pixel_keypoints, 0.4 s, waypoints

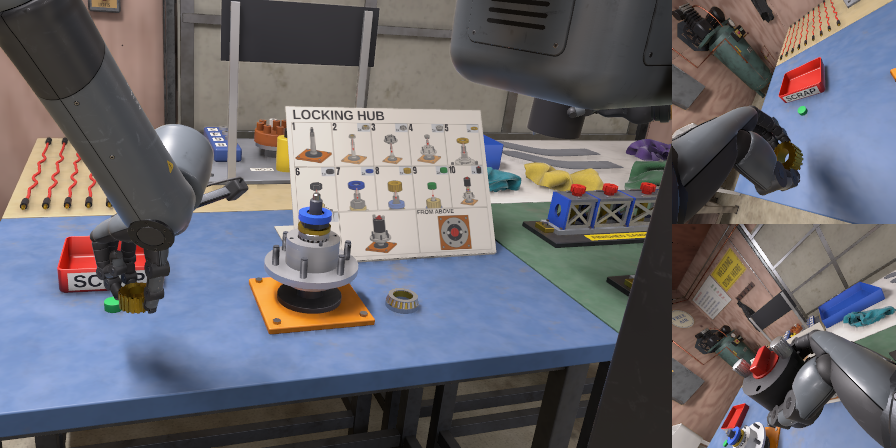R 364 -198 1030, -97 22 -8, -16 -37 92, 77, tips 10 1 123, 28 93 125, 6 95 125, -17 96 121. L -252 87 809, -8 93 36, 75 29 -59, 37, tips 17 -19 123, 26 -73 125, 6 -72 125, -13 -42 57. Base. Camera 505, 8 -93 -36

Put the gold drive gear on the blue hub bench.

R793291498736322505712307492t508542495i498476500m500486499r501494501 L298546528310682532291661521t501483496i499508499m500508498r500501500
